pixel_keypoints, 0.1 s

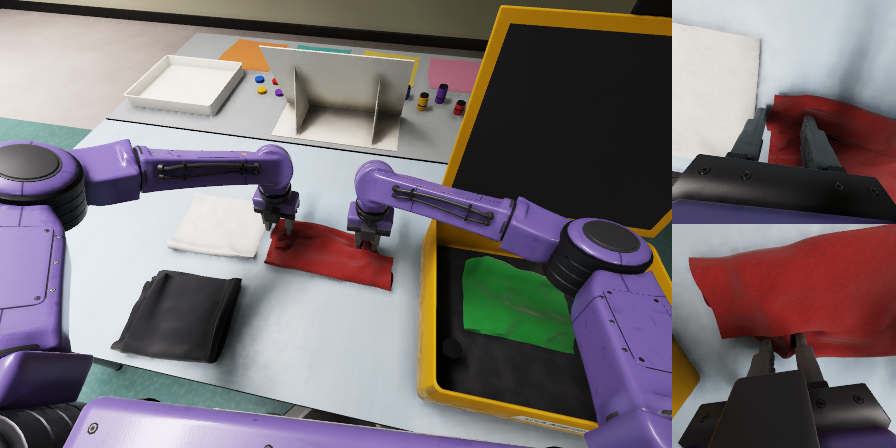R 75 45 728, 0 58 81, -98 -15 11, 29. L -143 6 755, -9 57 82, 98 20 -3, 44. Base. Head 6 54. Camera 643, 0 -58 -81

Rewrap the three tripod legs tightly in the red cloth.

R534483505539529504519525505 L439457504 B500500500 E500500
